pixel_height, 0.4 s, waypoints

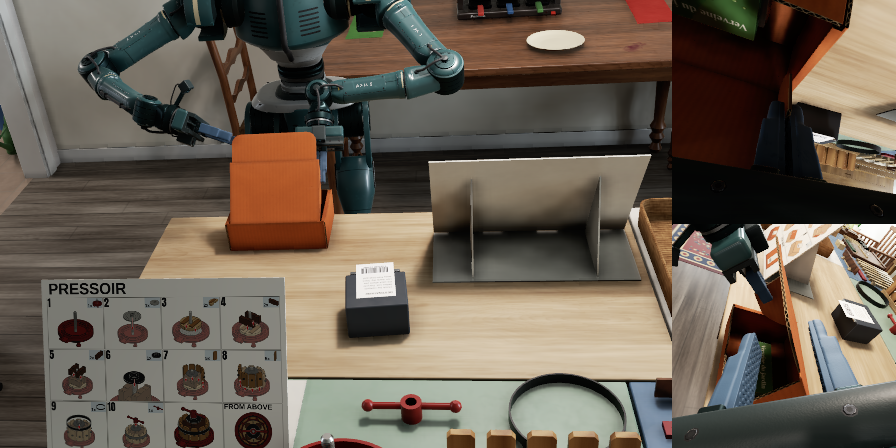R -323 791 1698, 91 28 -30, -8 -61 -79, 40. L -122 891 1653, -5 68 -73, 100 6 -2, 2. Base. Camera 1021, -5 52 85, 100 9 0

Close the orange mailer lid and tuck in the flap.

R235139224500500500460 L319178129500500500498 B500500500
